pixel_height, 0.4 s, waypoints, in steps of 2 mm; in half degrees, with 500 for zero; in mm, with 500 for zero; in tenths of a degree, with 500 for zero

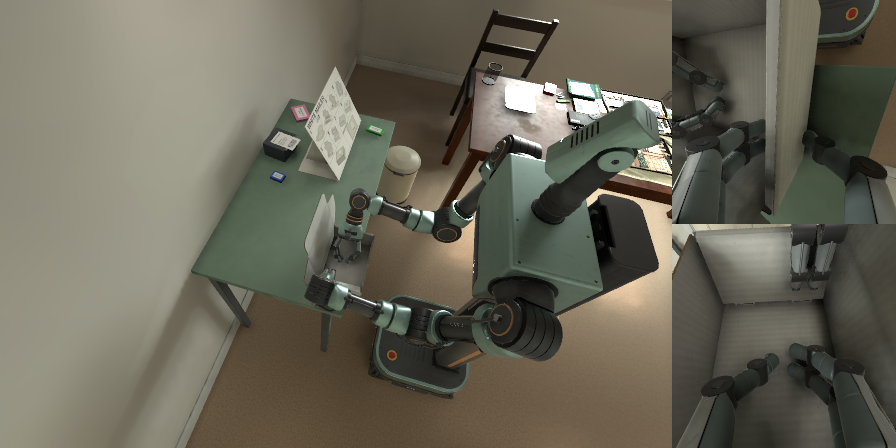R 82 1082 533, -18 79 -59, -96 -2 26, 9, tips 0 -14 146, 12 14 146, -12 10 145. L 21 1075 425, 11 90 42, -23 43 -87, 35, tips 0 27 144, 12 -25 145, -12 -25 145. Base. Camera 1906, 4 84 53, 100 -5 0

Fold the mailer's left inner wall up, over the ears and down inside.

R344258409500500498504t500500500i500499500m500507504 L326285416498500501473t500475492i500516497m500516497 B501500500
